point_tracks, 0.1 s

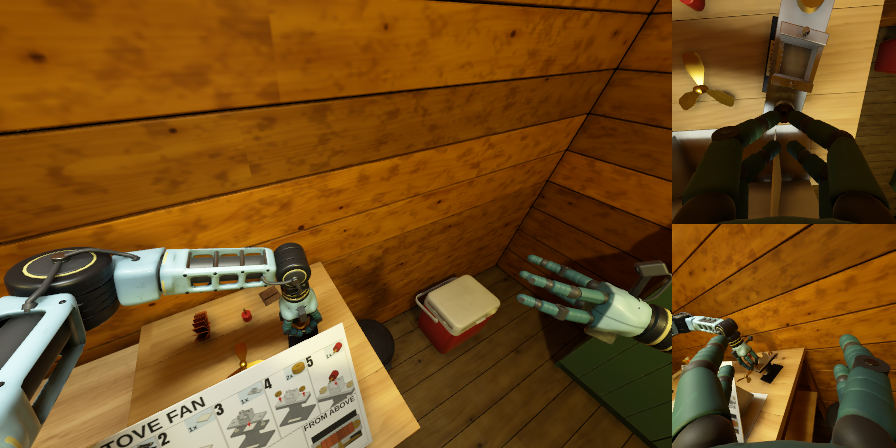R 353 98 429, -76 -35 55, 62 -14 77, 112, tips 19 -66 131, 19 66 131, -19 66 131, -19 -66 131. L -87 253 602, 0 78 62, 92 -24 30, 7, tips 19 12 132, 19 -11 132, -19 -11 131, -19 11 131. Base. Camera 713, 0 -78 -62
0: (626.3, 314.5, 0.363)
1: (531.1, 290.2, 0.379)
2: (530.6, 266.9, 0.480)
3: (0.019, -0.066, 0.131)
4: (0.019, 0.066, 0.131)
5: (-0.019, 0.066, 0.131)
6: (-0.019, -0.066, 0.131)
10: (295.8, 294.8, 0.528)
11: (305.8, 321.2, 0.606)
12: (295.6, 325.1, 0.598)
13: (0.019, 0.012, 0.132)
14: (0.019, -0.011, 0.132)
15: (-0.019, -0.011, 0.131)
16: (-0.019, 0.011, 0.131)
base: (0.000, 0.000, 0.000)

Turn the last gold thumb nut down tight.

0: (626.3, 314.7, 0.363)
1: (531.1, 290.4, 0.378)
2: (530.7, 266.9, 0.480)
10: (300.2, 292.3, 0.535)
11: (307.6, 316.3, 0.619)
12: (301.4, 325.0, 0.600)
14: (0.019, -0.012, 0.132)
